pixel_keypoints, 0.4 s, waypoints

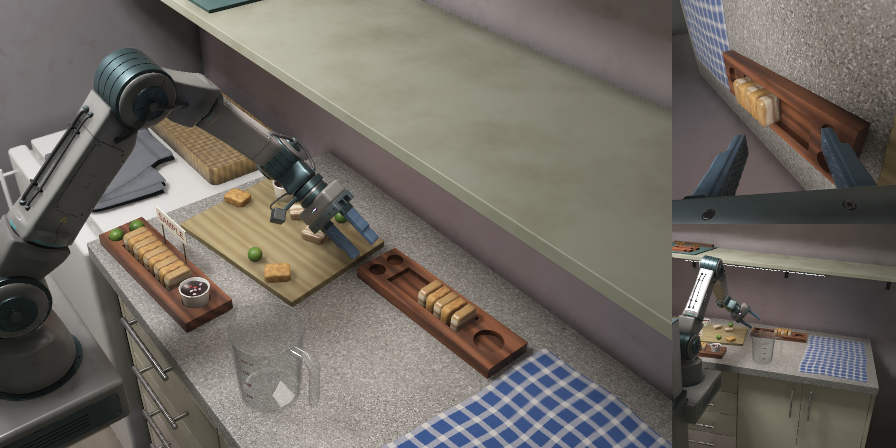R 47 38 1420, 69 72 1, -43 40 81, 64. Base. Camera 979, 0 -80 -60

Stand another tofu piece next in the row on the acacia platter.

R458443501498521501497514512 B500500500
